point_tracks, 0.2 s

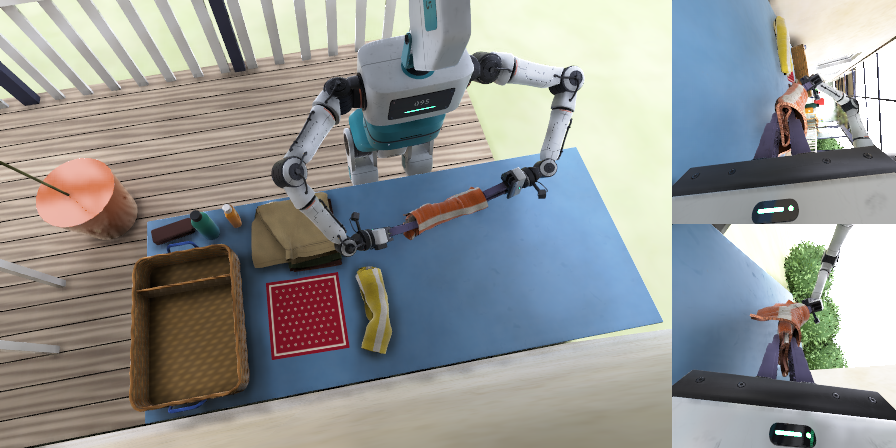R 267 4 1287, 91 -26 32, 32 -7 -95, 15. L 494 -81 1316, -90 43 10, -27 -36 -90, 15. Base. Camera 1296, -3 -37 -93
0: (381.8, 233.3, 1.249)
1: (409.3, 224.4, 1.304)
2: (414.6, 223.7, 1.271)
10: (506.3, 185.2, 1.304)
11: (474.7, 198.0, 1.300)
12: (474.0, 202.1, 1.332)
base: (0.000, 0.000, 0.000)

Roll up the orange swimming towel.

0: (381.8, 233.3, 1.248)
1: (409.5, 224.4, 1.303)
2: (414.4, 223.7, 1.272)
10: (506.3, 185.2, 1.304)
11: (474.7, 198.0, 1.300)
12: (474.0, 202.0, 1.331)
